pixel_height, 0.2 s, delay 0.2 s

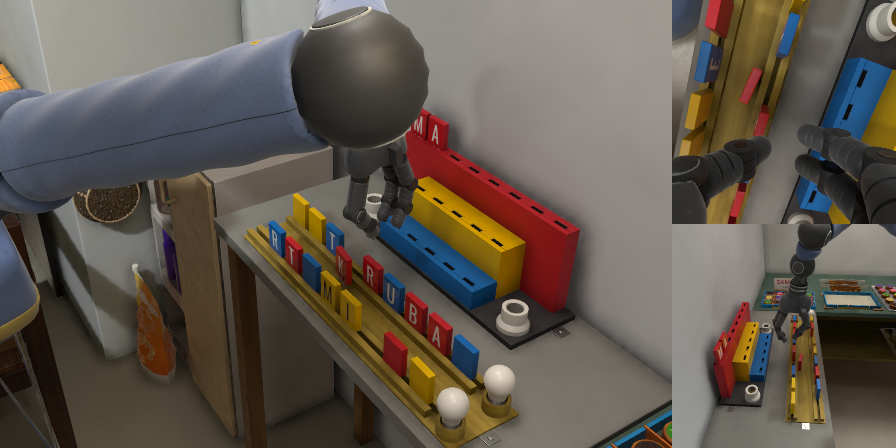R 72 704 1098, 11 99 7, 68 -12 72, 22, tips 0 -23 177, 15 21 178, -15 21 178. Camera 841, 0 54 84, 100 0 0

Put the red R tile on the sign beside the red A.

R373246097500529505499t500499500i500500500m500500500
